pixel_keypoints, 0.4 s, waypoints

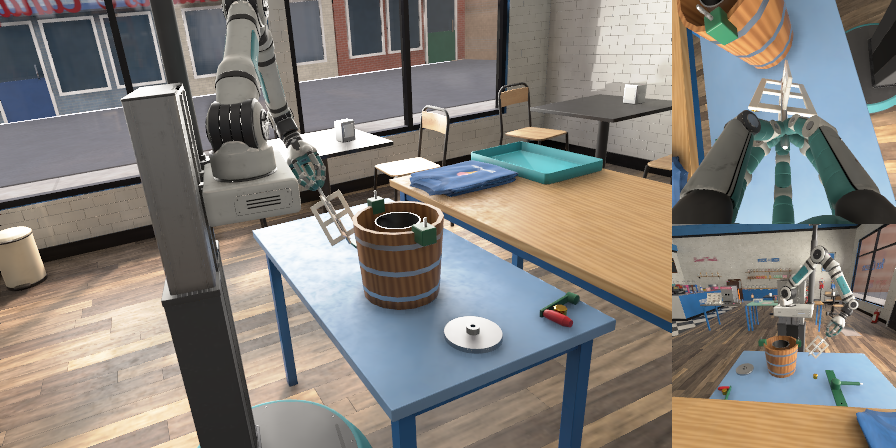R -60 -123 1539, 47 87 -14, -47 38 80, 4, tips 0 -9 142, 9 -4 145, 8 7 144, -7 7 145, -8 -4 146. Base. Camera 1412, -10 -92 -37

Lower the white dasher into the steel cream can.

R472317417493369422485378440t500521484i464513465m476471465r526469461l537512463
